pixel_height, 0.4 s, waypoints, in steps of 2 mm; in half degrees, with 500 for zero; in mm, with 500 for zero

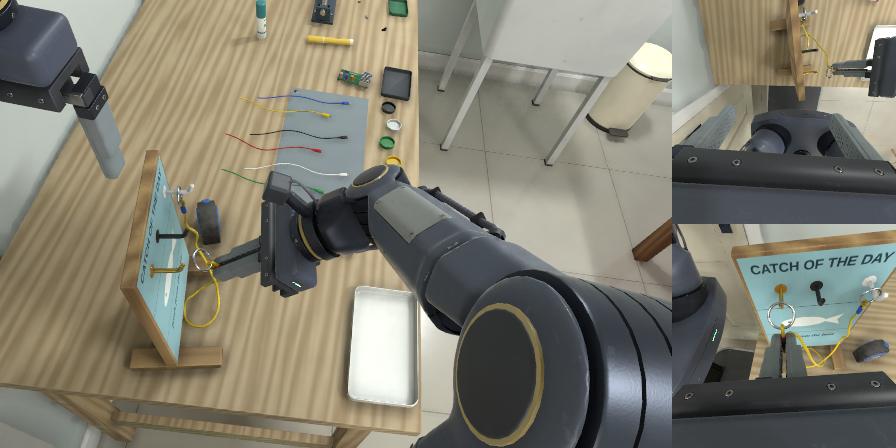R -79 540 283, -80 60 -6, -8 0 100, 4. L -211 320 271, 0 100 0, 99 0 -15, 110. Camera 1589, 9 83 55, 99 -11 0

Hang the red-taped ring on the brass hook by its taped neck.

R206273516500500507496 L039146635
